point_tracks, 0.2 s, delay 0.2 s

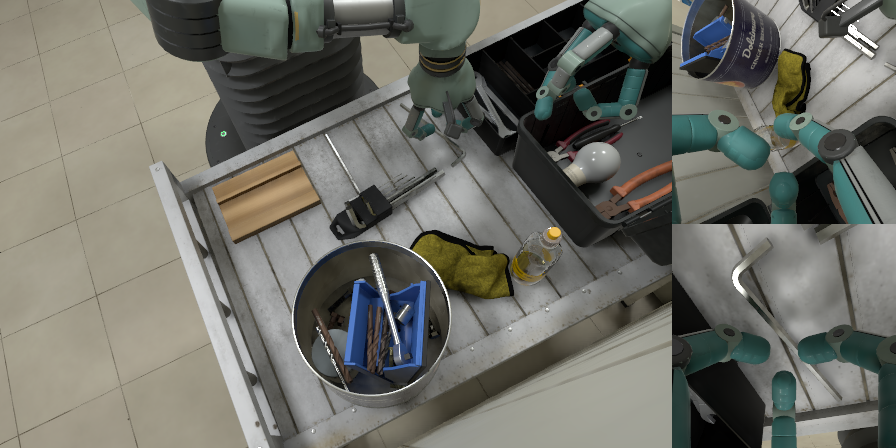R 168 -161 749, 18 38 91, -89 -33 31, 22, tips 0 -19 132, 17 10 133, -17 10 133. L 243 -132 529, -55 68 48, -22 -68 70, 9, tips 0 0 147, 16 -10 108, -16 -10 109. Base. Camera 643, -12 -43 -90
0: (440.4, 74.4, 0.640)
1: (451.1, 127.2, 0.743)
2: (426.0, 120.5, 0.756)
3: (0.000, -0.019, 0.132)
4: (0.017, 0.010, 0.133)
5: (-0.017, 0.010, 0.133)
10: (637.6, 13.6, 0.471)
11: (540.1, 101.4, 0.539)
12: (554.0, 114.2, 0.518)
13: (0.000, 0.000, 0.147)
14: (0.016, -0.010, 0.108)
15: (-0.016, -0.010, 0.109)
base: (0.000, 0.000, 0.000)

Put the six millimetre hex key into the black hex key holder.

0: (436.4, 87.5, 0.658)
1: (450.6, 133.1, 0.761)
2: (425.1, 129.1, 0.774)
3: (0.000, -0.020, 0.133)
4: (0.016, 0.010, 0.133)
5: (-0.016, 0.010, 0.133)
10: (637.7, 13.4, 0.471)
11: (540.1, 101.2, 0.539)
12: (554.1, 114.2, 0.518)
